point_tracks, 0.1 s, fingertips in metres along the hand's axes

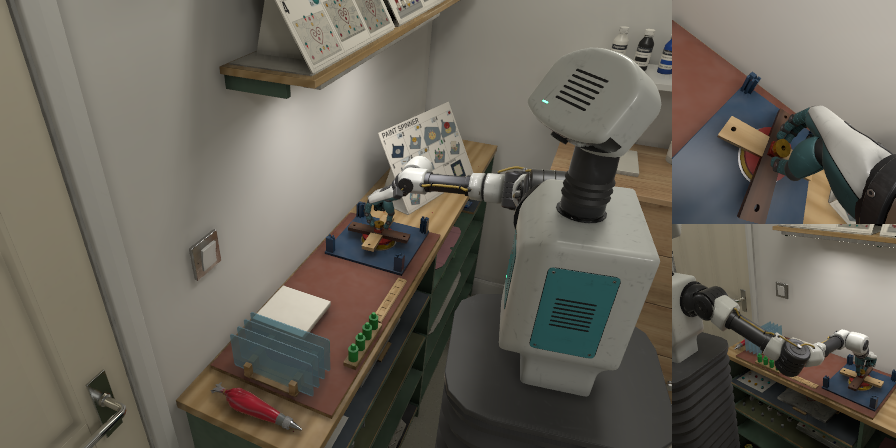R 134 -3 1638, 1 85 53, -89 -23 39, 29, tips 15 25 125, 24 68 125, 6 69 125, -10 41 63, -21 41 56. Base. Camera 970, -1 -84 -54
0: (379.7, 188.0, 1.574)
1: (385.8, 224.0, 1.628)
2: (371.2, 220.3, 1.647)
3 thumb: (0.015, 0.025, 0.125)
4 index: (0.024, 0.068, 0.125)
5 middle: (0.006, 0.069, 0.125)
6 ring: (-0.010, 0.041, 0.063)
7 little: (-0.021, 0.041, 0.056)
base: (0.000, 0.000, 0.000)

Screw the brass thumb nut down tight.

0: (380.0, 187.5, 1.574)
1: (386.5, 222.4, 1.634)
2: (371.0, 220.9, 1.642)
3 thumb: (0.016, 0.024, 0.125)
5 middle: (0.006, 0.068, 0.125)
6 ring: (-0.010, 0.040, 0.063)
7 little: (-0.022, 0.040, 0.057)
